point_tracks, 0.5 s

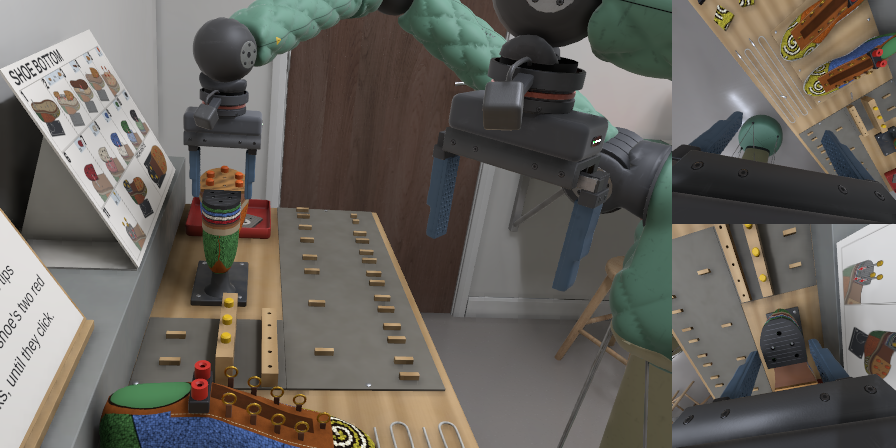R -175 -54 930, -9 91 40, -99 -4 -14, 68. L 137 19 511, -9 91 40, -73 -33 59, 110. Camera 524, 10 -91 -40
0: (222.9, 111.2, 0.883)
1: (250.1, 189.4, 0.936)
2: (192.3, 186.6, 0.924)
10: (527.6, 104.9, 0.463)
11: (433.0, 220.2, 0.549)
12: (570.7, 274.7, 0.472)

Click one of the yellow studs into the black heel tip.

0: (228.0, 87.5, 0.820)
1: (256.7, 172.8, 0.873)
2: (194.8, 169.4, 0.861)
10: (528.5, 105.0, 0.463)
11: (433.7, 220.2, 0.549)
12: (571.5, 274.9, 0.472)
